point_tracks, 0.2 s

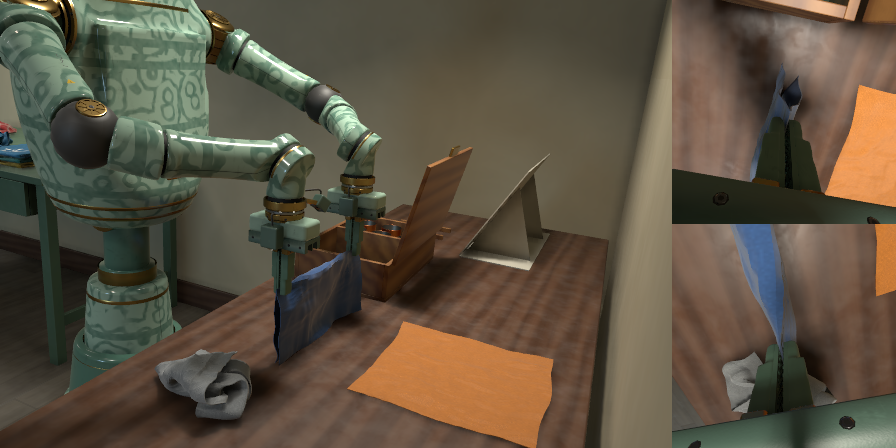R -89 104 968, -5 96 26, 87 17 -46, 2. L 36 51 1181, -5 97 25, 88 16 -45, 2. Base. Camera 516, 7 -96 -28
0: (283.7, 216.0, 0.937)
1: (276.2, 283.7, 0.973)
2: (287.1, 286.7, 0.963)
10: (355.9, 190.2, 1.151)
11: (357.2, 248.8, 1.176)
12: (347.6, 246.8, 1.186)
base: (0.000, 0.000, 0.000)

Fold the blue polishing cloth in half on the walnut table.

0: (273.0, 221.8, 0.949)
1: (268.4, 289.1, 0.984)
2: (278.1, 291.5, 0.974)
10: (347.0, 195.0, 1.164)
11: (349.5, 253.0, 1.187)
12: (340.9, 251.5, 1.196)
